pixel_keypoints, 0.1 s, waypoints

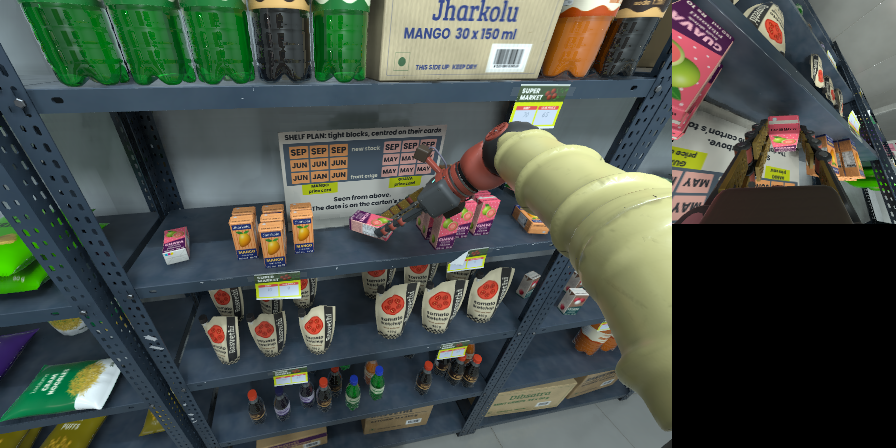R 119 0 618, -54 40 74, -53 52 -67, 45. Base. Head -10 32. Camera 397, 0 -85 -53

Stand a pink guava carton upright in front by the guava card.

R600449479562478479556502492 B500501500 E500501
